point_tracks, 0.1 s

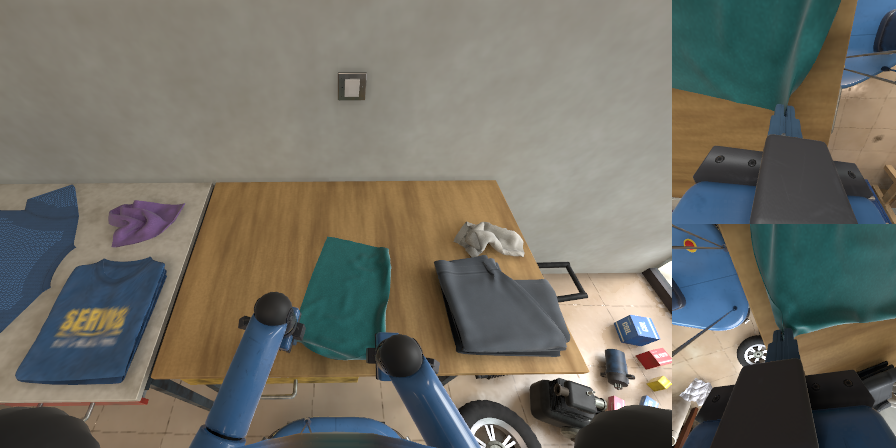R 111 330 752, -3 40 92, 3 -91 40, 3. L -117 304 795, 4 57 82, -22 80 -55, 3. Base. Head 0 52. Camera 1652, 0 -62 -78
0: (388.8, 355.1, 0.642)
1: (379.7, 360.2, 0.747)
2: (379.4, 350.1, 0.756)
10: (282.2, 324.4, 0.697)
11: (289.3, 342.2, 0.789)
12: (291.9, 333.5, 0.802)
base: (0.000, 0.000, 0.000)
head: (-0.001, 0.902)

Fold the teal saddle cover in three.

0: (390.6, 346.1, 0.643)
1: (379.9, 351.3, 0.750)
2: (379.8, 340.0, 0.760)
10: (278.8, 319.4, 0.683)
11: (288.2, 336.3, 0.778)
12: (290.7, 326.6, 0.791)
head: (-0.003, 0.903)
